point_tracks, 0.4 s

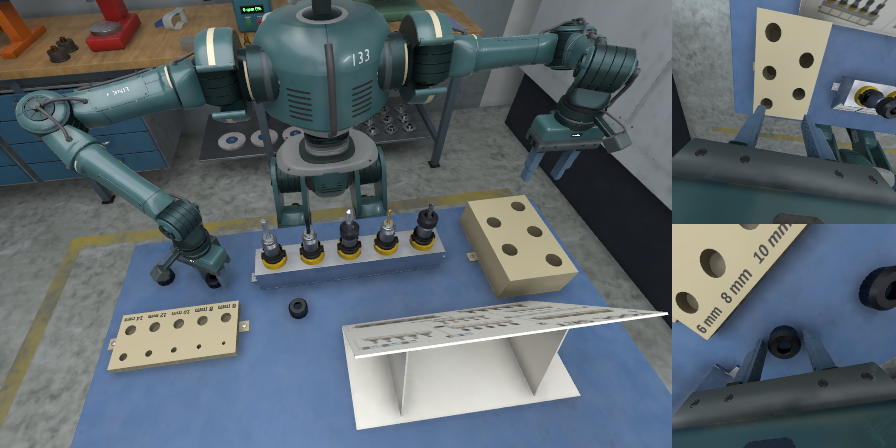R -288 127 782, 3 64 77, -92 -28 27, 52. L 411 -102 661, 3 64 77, -100 6 -1, 51. Base. Camera 690, -3 -64 -77
0: (195.5, 246.9, 0.691)
1: (225.8, 281.7, 0.773)
2: (200.8, 271.9, 0.792)
10: (572.6, 119.1, 0.568)
11: (523.6, 173.1, 0.660)
12: (558.7, 170.9, 0.661)
base: (0.000, 0.000, 0.000)

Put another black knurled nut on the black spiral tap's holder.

0: (195.5, 247.0, 0.691)
1: (222.0, 280.2, 0.776)
2: (204.5, 273.4, 0.789)
10: (572.6, 118.9, 0.569)
11: (522.4, 173.0, 0.660)
12: (559.9, 170.7, 0.661)
